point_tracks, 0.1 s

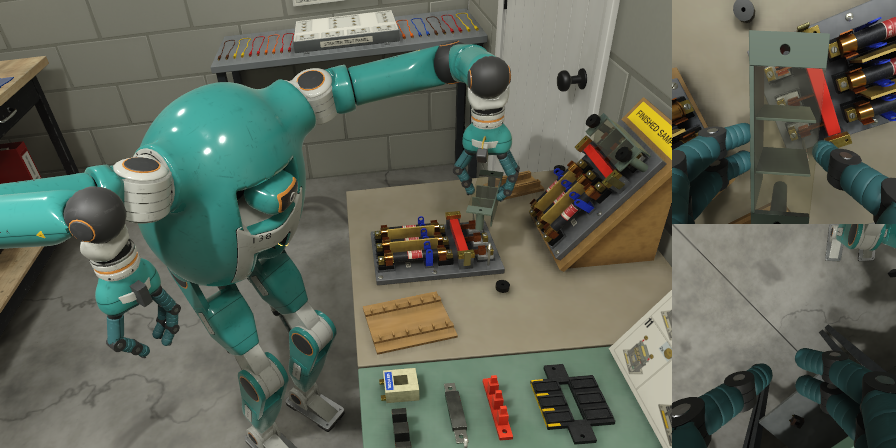R -278 176 830, 11 80 59, 63 -51 59, 17, tips 0 -17 145, 12 16 146, -12 16 147. L 300 -69 1104, 13 81 57, -92 -12 38, 43, tips 0 30 145, 12 -30 146, -12 -30 146. Base. Camera 772, -11 -80 -59
0: (124.7, 281.1, 0.760)
1: (140.9, 347.6, 0.820)
2: (160.8, 332.1, 0.841)
3: (0.000, -0.017, 0.145)
4: (0.012, 0.016, 0.146)
5: (-0.012, 0.016, 0.147)
10: (486.2, 134.5, 1.035)
11: (468.7, 186.9, 1.116)
12: (500.8, 189.9, 1.092)
13: (0.000, 0.030, 0.145)
14: (0.012, -0.030, 0.146)
15: (-0.012, -0.030, 0.146)
base: (0.000, 0.000, 0.000)

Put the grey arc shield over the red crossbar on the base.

0: (124.7, 281.0, 0.760)
1: (141.0, 347.4, 0.820)
2: (160.8, 332.1, 0.841)
10: (483.0, 141.1, 1.032)
11: (470.0, 195.4, 1.105)
12: (494.7, 193.7, 1.097)
13: (0.000, 0.019, 0.142)
14: (0.012, -0.022, 0.145)
15: (-0.012, -0.022, 0.145)
